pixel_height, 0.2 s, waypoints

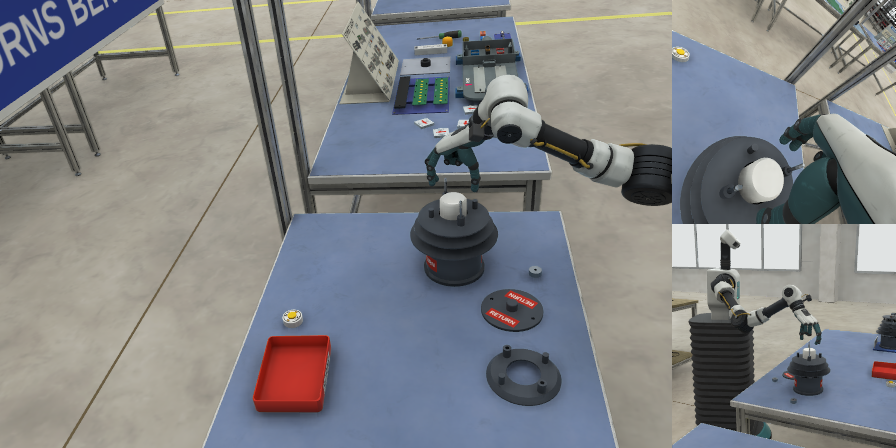R 172 685 1134, 1 100 -1, -84 1 55, 78, tips 15 0 124, 24 93 126, 6 94 125, -10 40 67, -21 39 60. Base. Camera 923, -7 56 83, 99 12 0

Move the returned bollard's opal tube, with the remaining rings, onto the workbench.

R451184227501504500499t499500500i500500500m500500500r500500499l500500499 B500500500
